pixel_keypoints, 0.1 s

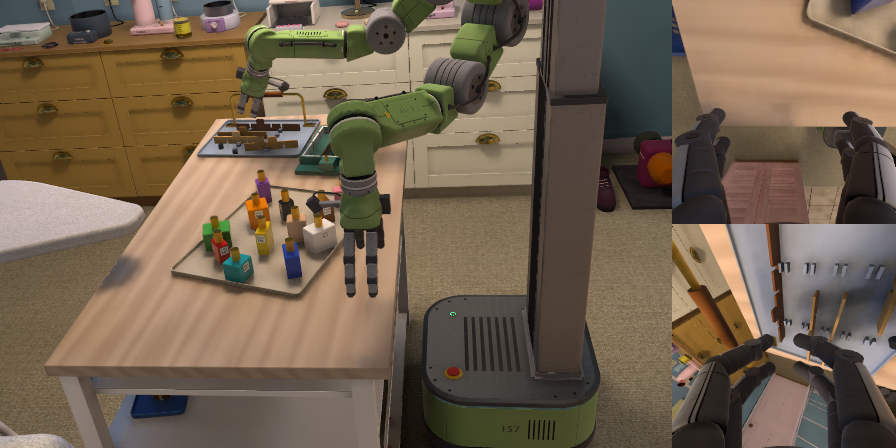R -240 -331 1980, -23 48 85, -20 83 -52, 21, tips 18 -19 147, 18 19 147, -18 18 146, -18 -19 147. L 53 71 1230, 10 86 49, 14 -50 85, 126, tips 18 74 147, 18 -74 147, -18 -74 147, -18 74 147. Base. Camera 768, -9 -86 -49

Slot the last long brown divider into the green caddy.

R418290513416319514411339513t500500500i500500500m500500500r500500500 L524469500 B500500500
